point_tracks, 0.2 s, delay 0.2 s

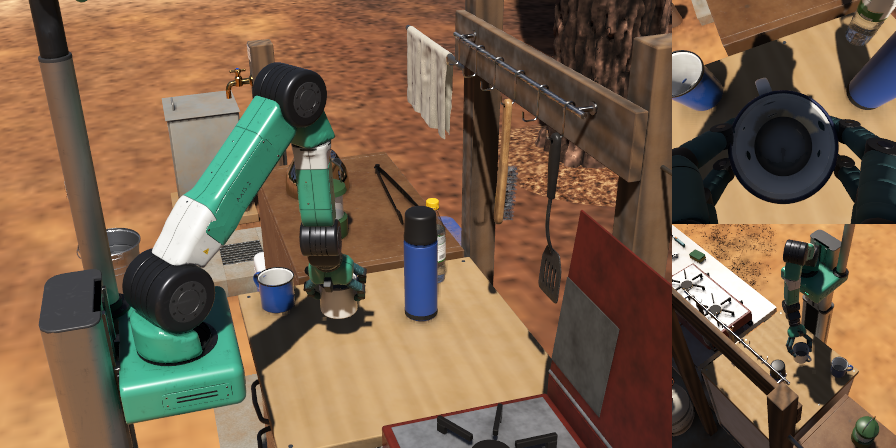R 5 141 1833, 14 46 88, 99 3 -17, 70, tips 19 -45 146, 18 42 146, -18 43 147, -18 -44 146. Camera 1072, -5 -89 -45
0: (329.5, 264.7, 1.728)
1: (317.1, 286.5, 1.841)
2: (357.7, 288.1, 1.825)
3: (0.019, -0.045, 0.146)
4: (0.018, 0.042, 0.146)
5: (-0.018, 0.043, 0.147)
6: (-0.018, -0.044, 0.146)

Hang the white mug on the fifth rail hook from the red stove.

0: (329.1, 260.9, 1.725)
1: (319.5, 282.7, 1.837)
2: (353.5, 284.4, 1.825)
3: (0.018, -0.030, 0.145)
4: (0.018, 0.015, 0.141)
5: (-0.018, 0.016, 0.142)
6: (-0.018, -0.018, 0.142)
